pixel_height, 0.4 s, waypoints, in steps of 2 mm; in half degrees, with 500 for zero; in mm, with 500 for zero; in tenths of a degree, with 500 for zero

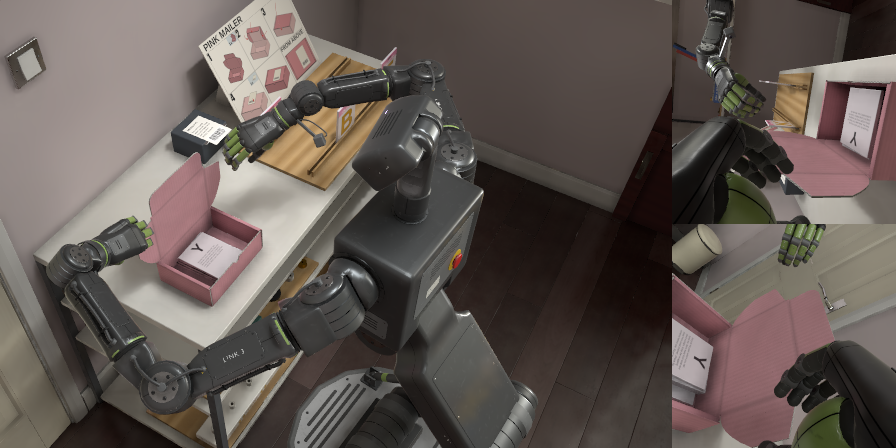R -180 1236 1296, -45 89 10, -69 -28 -67, 40, tips 15 19 125, 21 74 125, 4 74 125, -12 75 121, -27 76 110. L -396 1222 1006, -21 76 62, -85 17 -49, 39, tips 15 -20 124, 21 -74 125, 4 -74 126, -12 -75 122, -27 -77 109. Base. Camera 2221, 3 75 66, 100 -4 0

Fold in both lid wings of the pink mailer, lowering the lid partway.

R241145500515451514501t500500500m500500500l500500500 L132241489504542518501t500500500i500500499m500499500r500499500l500500500 B501501500
